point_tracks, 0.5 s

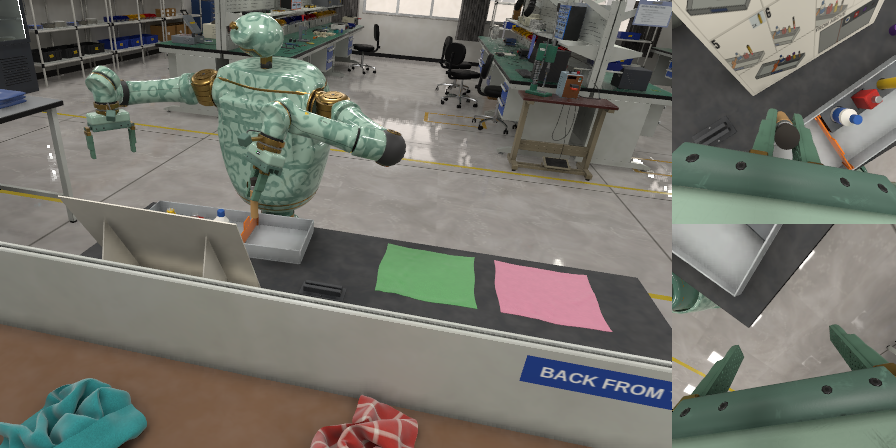R -690 -226 1480, -6 89 45, -73 27 -63, 110. L -210 -75 1213, -35 91 23, -57 -41 72, 19. Base. Camera 1531, 7 -89 -45
0: (106.8, 111.7, 1.425)
1: (133.5, 146.7, 1.521)
2: (90.6, 153.9, 1.439)
10: (267.2, 148.8, 1.185)
11: (248.9, 190.6, 1.227)
12: (255.7, 196.1, 1.199)
base: (0.000, 0.000, 0.000)

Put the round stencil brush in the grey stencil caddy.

0: (106.6, 111.8, 1.425)
1: (133.4, 146.7, 1.521)
2: (90.5, 153.9, 1.439)
10: (243.6, 130.5, 1.258)
11: (228.3, 170.5, 1.302)
12: (229.9, 173.1, 1.285)
